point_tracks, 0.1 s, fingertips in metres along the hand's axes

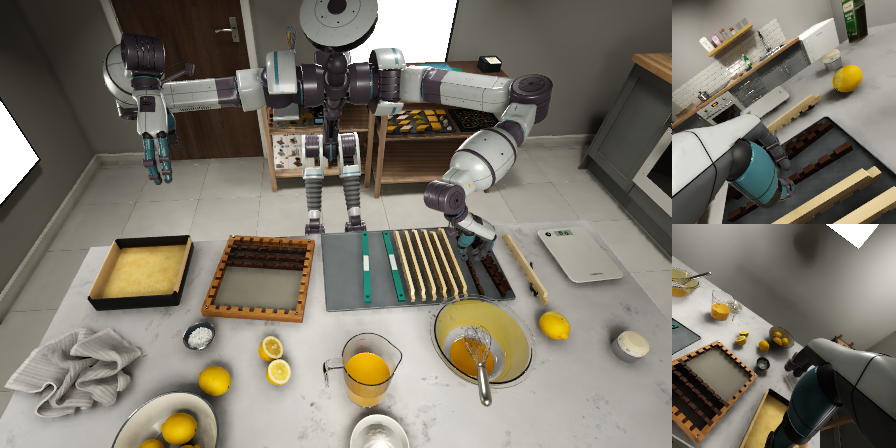R -423 -163 958, -1 72 69, 10 69 -72, 119, tips 21 -14 152, 30 130 154, 6 130 155. L 414 95 1150, 3 72 69, -100 6 -3, 14, tips 22 -41 153, 30 -75 154, 6 -76 155. Base. Camera 913, 0 -72 -70
0: (153.6, 115.7, 0.875)
1: (174.4, 144.3, 1.008)
2: (162.7, 175.3, 0.908)
3 thumb: (0.021, -0.014, 0.152)
4 index: (0.030, 0.130, 0.154)
5 middle: (0.006, 0.130, 0.155)
10: (479.6, 226.1, 1.067)
11: (464.6, 254.6, 1.149)
12: (475.8, 253.8, 1.150)
13 thumb: (0.022, -0.041, 0.153)
14 index: (0.030, -0.075, 0.154)
15 middle: (0.006, -0.076, 0.155)
base: (0.000, 0.000, 0.000)

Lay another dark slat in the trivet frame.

0: (153.5, 115.8, 0.875)
1: (174.3, 144.4, 1.007)
2: (162.7, 175.4, 0.908)
10: (479.7, 226.0, 1.067)
11: (464.7, 254.5, 1.149)
12: (475.8, 253.8, 1.150)
